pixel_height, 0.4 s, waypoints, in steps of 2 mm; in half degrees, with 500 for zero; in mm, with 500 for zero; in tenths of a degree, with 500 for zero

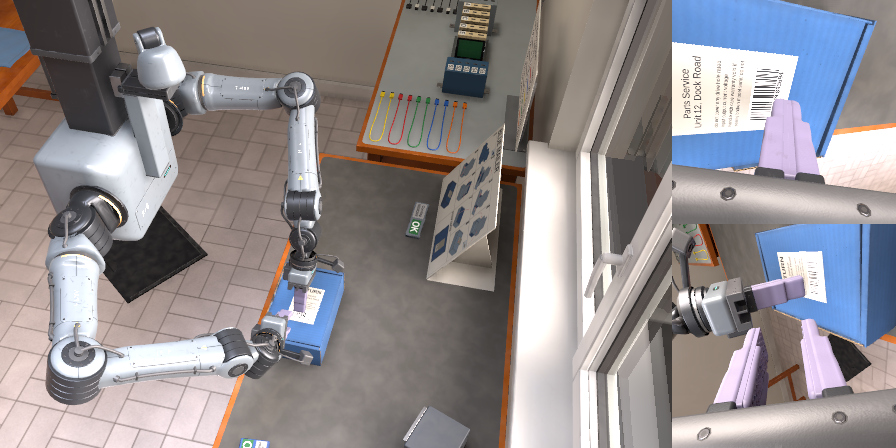R -120 1340 895, 20 57 80, -14 82 -56, 30. L -92 1444 1012, -9 93 -37, -22 -38 -90, 0. Base. Camera 2310, 0 74 67, 100 0 0

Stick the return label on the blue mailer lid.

R284321485499501500500 L304264461501501500540 B499500500
